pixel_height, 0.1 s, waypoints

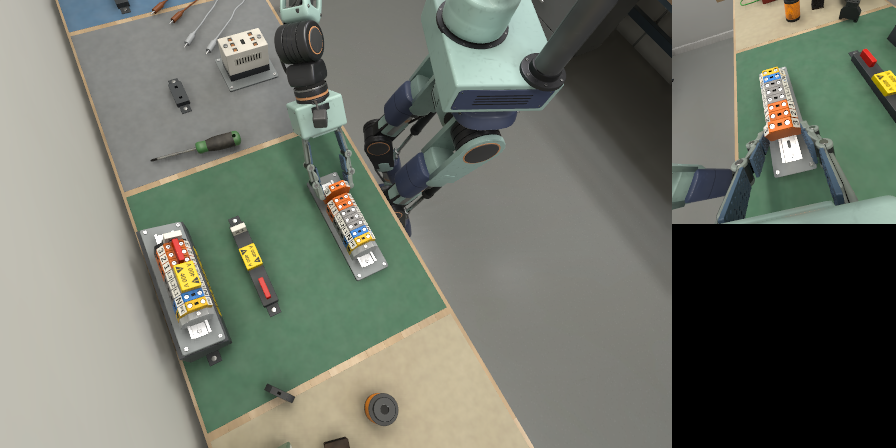R 60 742 407, 28 79 -55, -89 0 -45, 55. Base. Camera 803, 8 92 39, 100 -9 0

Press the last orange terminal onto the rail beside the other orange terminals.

R332182062500500500488 B500500500
